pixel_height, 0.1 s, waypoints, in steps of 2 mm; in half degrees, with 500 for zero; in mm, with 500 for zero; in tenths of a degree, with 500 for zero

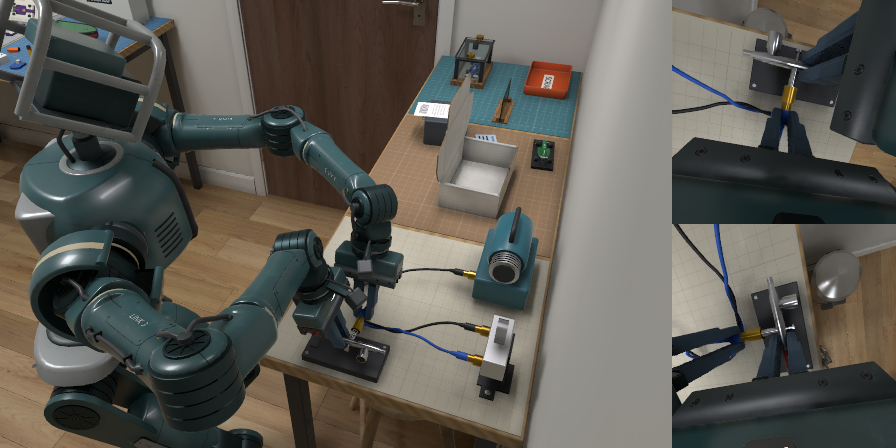R -24 774 618, 27 96 -2, -37 9 -92, 11. L 19 773 676, -10 96 -25, -92 0 38, 11. Base. Camera 1684, -3 64 77, 100 4 0

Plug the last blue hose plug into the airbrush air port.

R339343447500500500490 L364314447502500499489
